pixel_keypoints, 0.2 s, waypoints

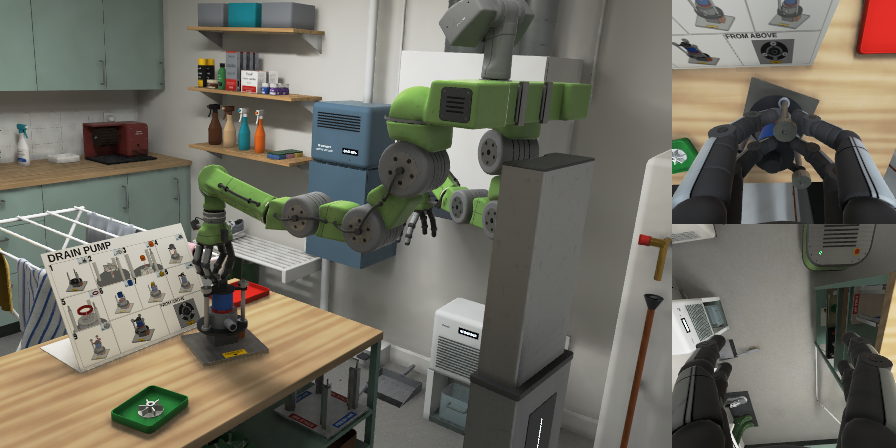R 263 39 1991, -5 96 26, -68 16 -72, 126, tips 18 -74 147, 18 74 147, -18 74 147, -18 -74 147. L -325 135 1635, -5 96 27, 65 -17 74, 14, tips 18 15 147, 18 -15 146, -18 -15 146, -18 15 146. Base. Camera 759, 5 -96 -26

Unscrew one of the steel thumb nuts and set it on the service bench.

R582463500 L378510500385573498370575501t500500500i500500500m500500500r500500500 B500500500
